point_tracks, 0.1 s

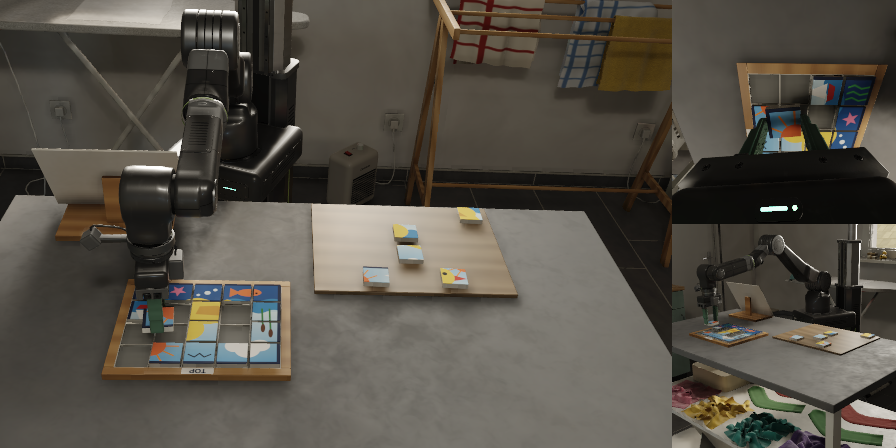R -283 142 1192, -6 83 55, -15 -56 82, 47. Base. Camera 862, 6 -83 -55
0: (151.1, 251.3, 1.125)
1: (155.8, 326.6, 1.164)
2: (157.5, 298.9, 1.219)
base: (0.000, 0.000, 0.000)

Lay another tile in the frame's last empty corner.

0: (127.6, 267.4, 1.105)
1: (131.1, 342.7, 1.145)
2: (136.9, 315.9, 1.197)
